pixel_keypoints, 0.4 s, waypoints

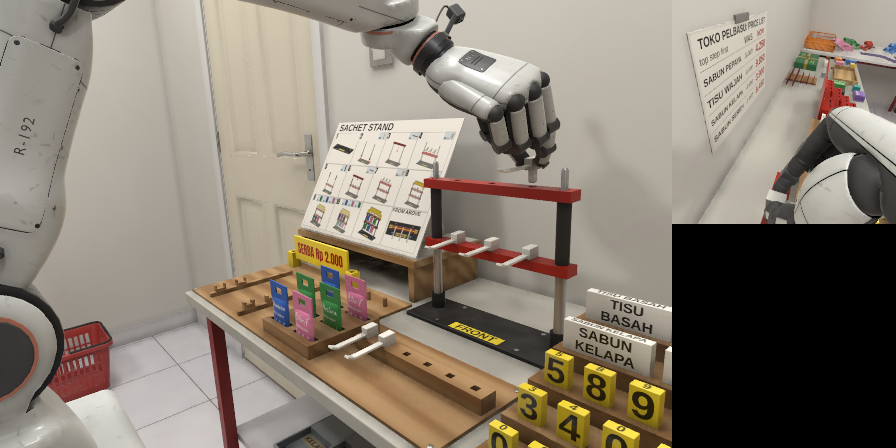R 286 -100 710, 47 77 43, 56 12 -82, 1, tips 22 51 176, 23 81 178, 9 64 89, -14 61 79, -31 59 72. Base. Camera 376, -7 -97 -22

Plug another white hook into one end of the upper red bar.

R665293503687401500696401505t501507498i501493498m500500500r500500500l501500500
